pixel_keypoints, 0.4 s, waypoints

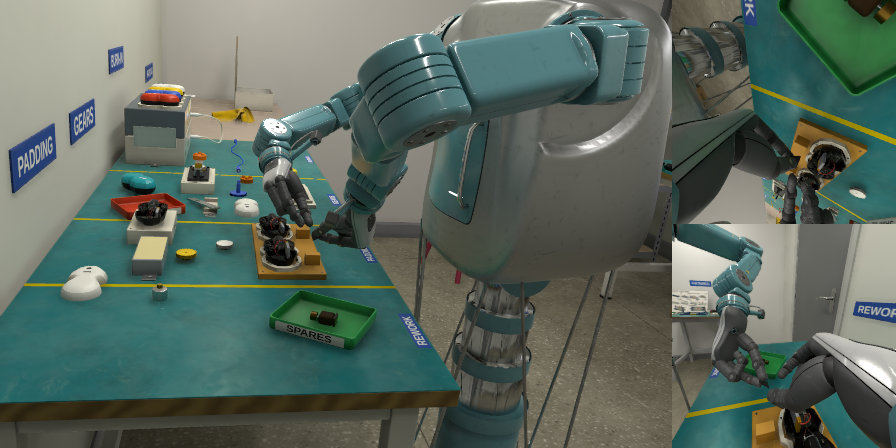R -59 -8 1078, 50 85 -17, -37 3 -93, 10, tips 15 29 124, 15 65 125, 6 44 74. L -24 17 1055, -73 11 68, -59 -59 -54, 0, tips 16 -42 124, 16 -53 125, 6 -45 64. Base. Camera 431, 9 -95 -31

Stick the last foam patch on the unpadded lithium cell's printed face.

R441414524474493503464489501t500500500i500500500m500500499 L543506510483511500490517503t501491497i501509497m500500500 B500500500
